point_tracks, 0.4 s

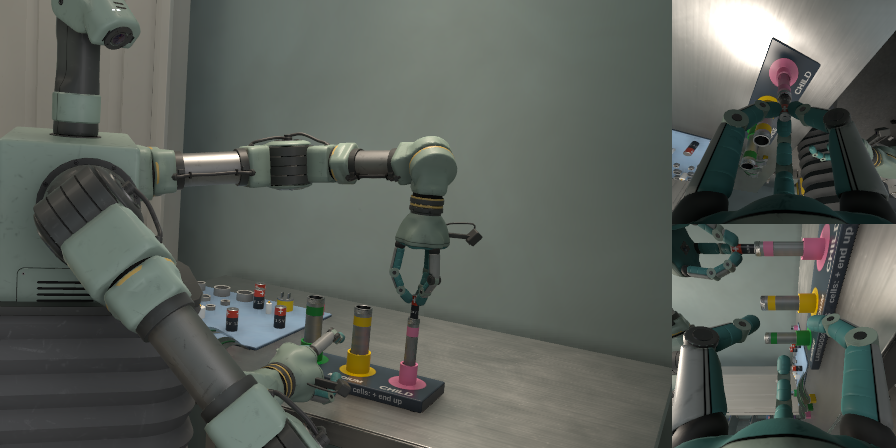R -17 221 1313, 45 -10 89, -52 78 35, 61, tips 0 -39 146, 33 19 146, -33 19 146. L 143 128 1397, -10 98 15, 48 17 -86, 9, tips 0 14 146, 10 -6 146, -11 -6 146. Base. Camera 520, 8 -98 -16
0: (288.6, 374.6, 1.206)
1: (337.4, 337.4, 1.298)
2: (312.5, 372.5, 1.327)
3: (0.000, -0.039, 0.146)
4: (0.033, 0.019, 0.146)
5: (-0.033, 0.019, 0.146)
10: (422.8, 228.4, 1.379)
11: (419.8, 296.7, 1.384)
12: (410.6, 292.6, 1.409)
13: (0.000, 0.014, 0.146)
14: (0.010, -0.006, 0.146)
15: (-0.011, -0.006, 0.146)
base: (0.000, 0.000, 0.000)

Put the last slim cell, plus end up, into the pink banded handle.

0: (288.5, 374.5, 1.206)
1: (337.3, 337.3, 1.298)
2: (312.5, 372.5, 1.327)
4: (0.034, 0.019, 0.146)
5: (-0.034, 0.019, 0.146)
10: (421.4, 241.3, 1.383)
11: (417.0, 308.8, 1.392)
12: (410.7, 305.8, 1.409)
13: (0.000, 0.005, 0.142)
14: (-0.001, 0.001, 0.139)
15: (0.001, 0.001, 0.139)
